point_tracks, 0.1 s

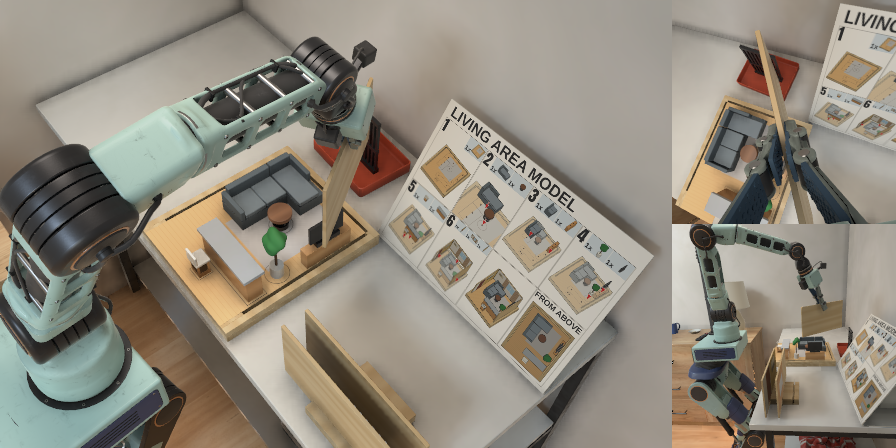R 20 -134 1159, 14 15 98, 95 25 -17, 5. Base. Camera 1143, 1 -61 -79
0: (337.6, 113.5, 1.042)
1: (340.3, 134.6, 1.162)
2: (355.8, 138.3, 1.157)
base: (0.000, 0.000, 0.000)

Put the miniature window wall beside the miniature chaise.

0: (341.2, 97.8, 1.066)
1: (335.6, 119.7, 1.185)
2: (348.5, 120.3, 1.185)
